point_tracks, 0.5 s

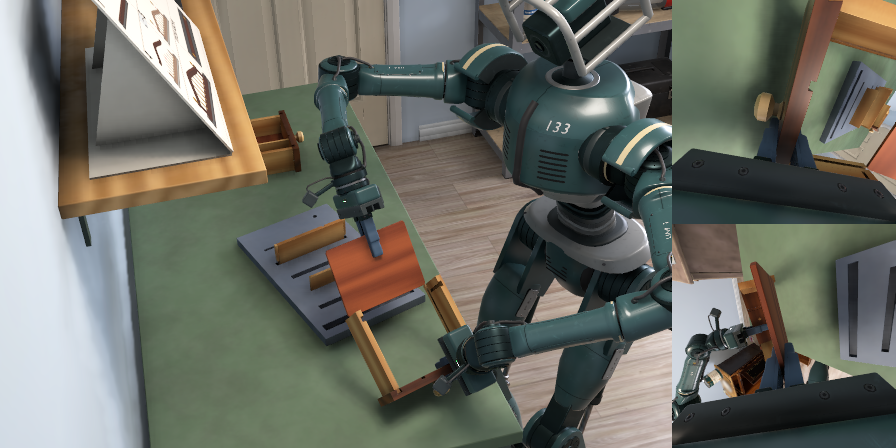R 73 49 1759, 33 94 8, -39 6 92, 4. L 202 269 1721, -29 33 90, -44 -88 18, 16. Base. Camera 1281, -6 -81 -58
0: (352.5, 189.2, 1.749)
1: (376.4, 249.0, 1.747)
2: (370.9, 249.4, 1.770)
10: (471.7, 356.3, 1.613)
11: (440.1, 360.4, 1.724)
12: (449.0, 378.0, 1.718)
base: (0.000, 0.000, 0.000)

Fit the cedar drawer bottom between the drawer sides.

0: (351.8, 189.7, 1.753)
1: (376.8, 248.8, 1.747)
2: (372.4, 249.8, 1.766)
10: (472.0, 356.1, 1.612)
11: (442.1, 363.9, 1.722)
12: (447.1, 373.8, 1.719)
